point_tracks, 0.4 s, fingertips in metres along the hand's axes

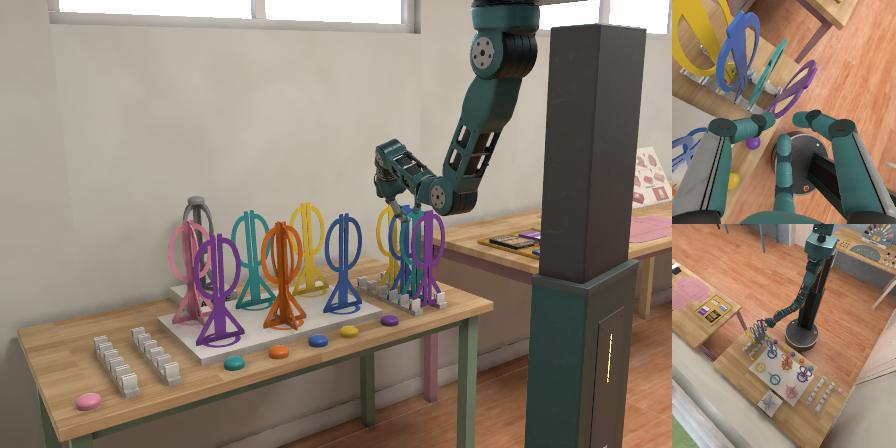R 210 -31 1819, 47 72 51, 60 16 -78, 24, tips 0 -21 152, 18 10 153, -17 10 152. Base. Camera 1416, -2 -97 -22
0: (389.4, 181.4, 1.758)
1: (401.7, 211.3, 1.836)
2: (412.2, 213.6, 1.801)
3 thumb: (0.000, -0.021, 0.152)
4 index: (0.018, 0.010, 0.153)
5 middle: (-0.017, 0.010, 0.152)
base: (0.000, 0.000, 0.000)

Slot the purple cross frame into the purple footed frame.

0: (393.6, 182.6, 1.767)
1: (407.2, 212.0, 1.844)
2: (417.2, 214.5, 1.807)
4 index: (0.019, 0.011, 0.153)
5 middle: (-0.017, 0.010, 0.151)
